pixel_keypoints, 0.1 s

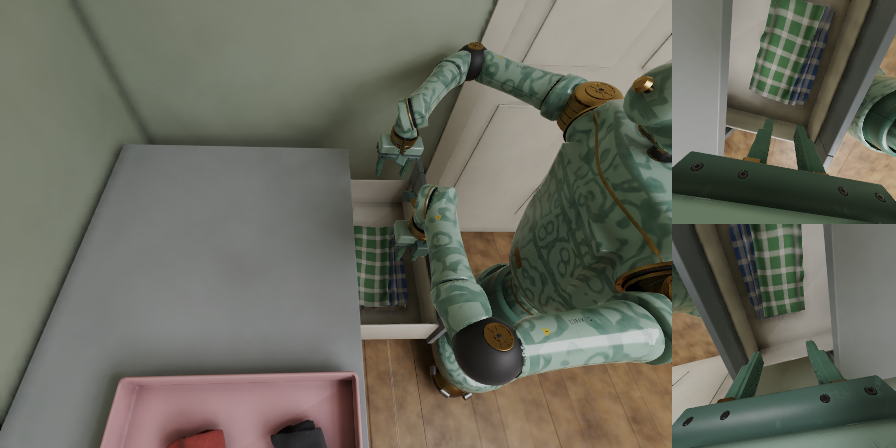R 155 -149 977, -12 54 84, -99 -4 -12, 60. L 174 77 849, -12 55 83, 99 4 12, 30. Base. Camera 1590, 6 -54 -84

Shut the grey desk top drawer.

R565375500 L589502504580542503565541504 B500500500
